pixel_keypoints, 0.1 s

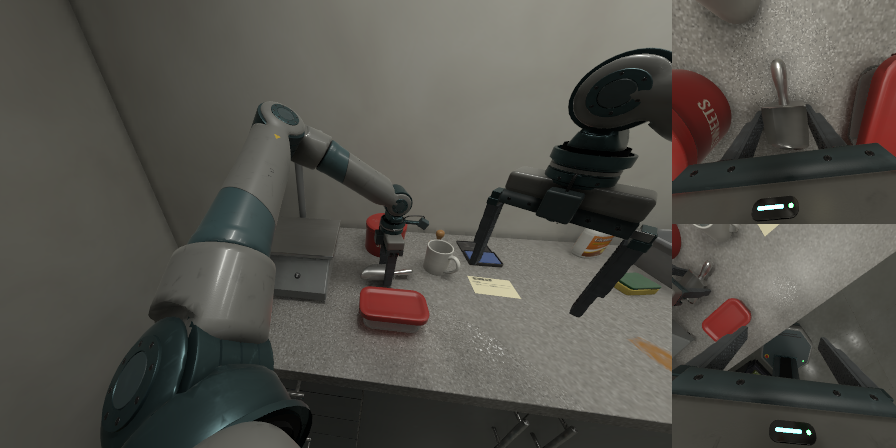R 300 88 363, 0 86 50, 61 40 -68, 128. L 160 159 733, 0 86 51, 0 51 -86, 72. Camera 529, 0 -86 -51

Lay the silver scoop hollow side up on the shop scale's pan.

R720481499636545499745623499 L552525497550584504546558492
